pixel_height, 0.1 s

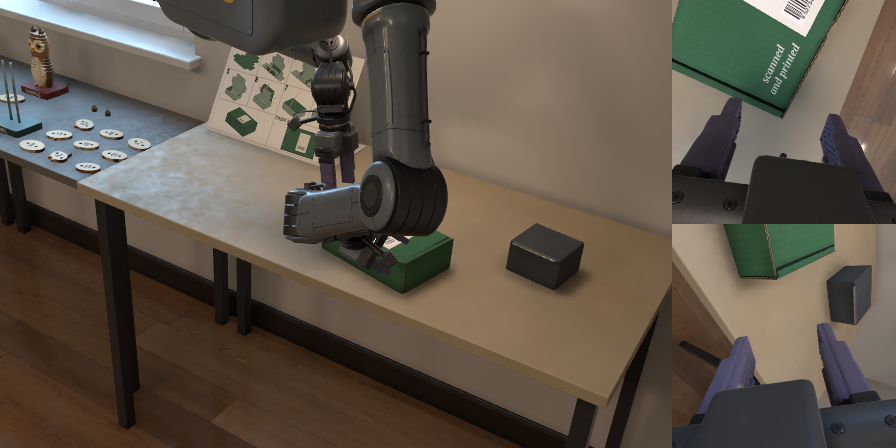R 144 824 1333, 55 64 54, 46 -76 45, 55. L 46 807 1579, 13 98 -12, -48 -5 -88, 70. Base. Camera 973, 2 50 87, 100 -5 0

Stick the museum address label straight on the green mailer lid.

R390253149500500500512 L321170179496485501503
